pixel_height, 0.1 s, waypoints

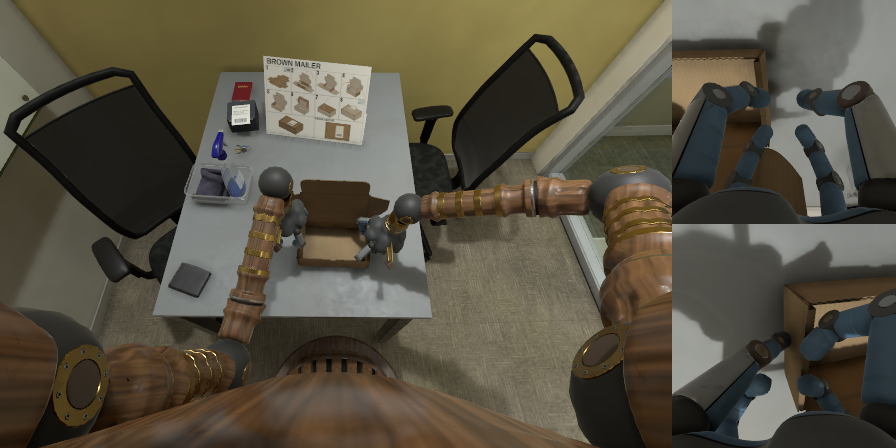R 122 964 413, -25 97 2, -64 -18 75, 15, tips 0 0 179, 35 0 132, 0 35 132, -34 0 133. L -153 884 427, -3 100 0, -75 -2 -66, 49, tips 0 34 179, 35 0 179, 0 -34 179, -34 0 179. Base. Head 1 62. Camera 1005, 0 89 47, 100 0 0

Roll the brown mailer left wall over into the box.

R371248036499500499485t500502499i500501503m499499502r501500500 L288233119500500502494t500491501i500499503m500500503r500499503 B500500500 E504500
